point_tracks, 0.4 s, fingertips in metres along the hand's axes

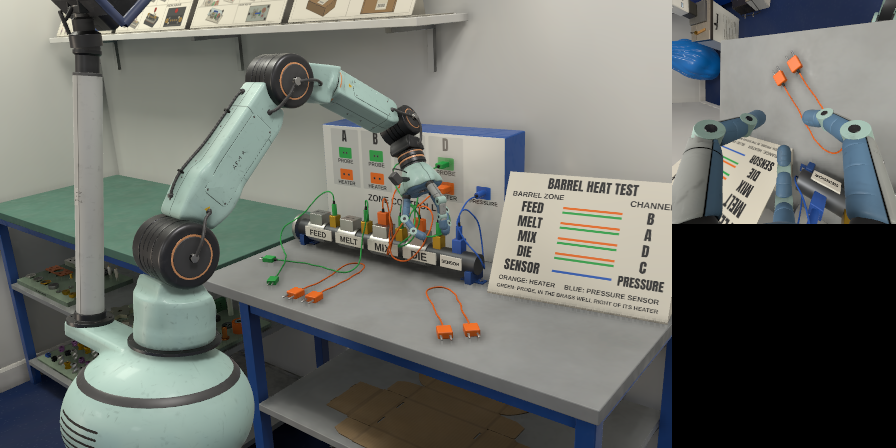R 217 10 1451, 29 92 -25, -28 34 90, 49, tips 0 -32 147, 28 16 147, -28 16 147. Base. Camera 1443, -7 -95 -30
0: (417.4, 177.6, 1.481)
1: (441.9, 222.4, 1.420)
2: (428.8, 232.9, 1.482)
3 thumb: (0.000, -0.032, 0.147)
4 index: (0.028, 0.016, 0.147)
5 middle: (-0.028, 0.016, 0.147)
base: (0.000, 0.000, 0.000)

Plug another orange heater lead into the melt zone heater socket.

0: (428.9, 219.6, 1.446)
1: (442.2, 263.4, 1.361)
2: (438.0, 276.8, 1.422)
